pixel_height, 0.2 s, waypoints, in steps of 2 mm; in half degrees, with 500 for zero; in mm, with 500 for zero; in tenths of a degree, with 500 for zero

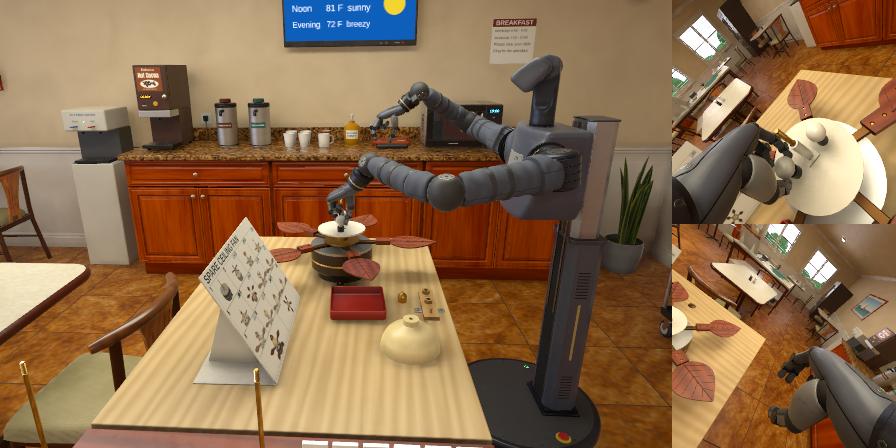R 182 263 1846, -17 99 2, -98 -17 7, 41, tips 15 19 125, 24 75 125, 6 75 125, -10 40 66, -22 39 60. L 12 472 1451, 0 100 2, 91 1 -40, 12, tips 6 -28 124, 24 -65 125, 7 -45 69, -10 -41 62, -22 -40 56. Base. Camera 1437, 0 32 95, 100 1 0

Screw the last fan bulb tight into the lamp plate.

R382137587500500500499t500500500i500500500m500500500r500500500l500500500 L340219483500500500488t498486499i502514497m500500499r500500500l500500500 B500500500
